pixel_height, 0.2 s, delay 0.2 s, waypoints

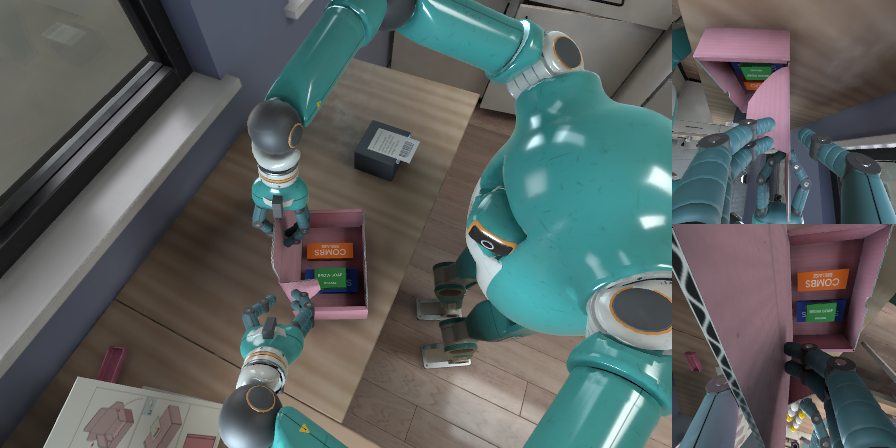R -121 604 300, -10 97 -21, 100 10 -2, 1, tips 0 -11 145, 12 7 146, -12 7 146. L -115 623 182, 1 64 77, -100 -1 2, 25, tips 0 24 144, 12 -18 146, -12 -18 145. Base. Camera 824, -4 88 47, 100 4 0

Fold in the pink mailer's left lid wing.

R283222224500500500536t500478500i500523500m500523500 L279298230445495508503t500499501i500496500m500497501 B500500500
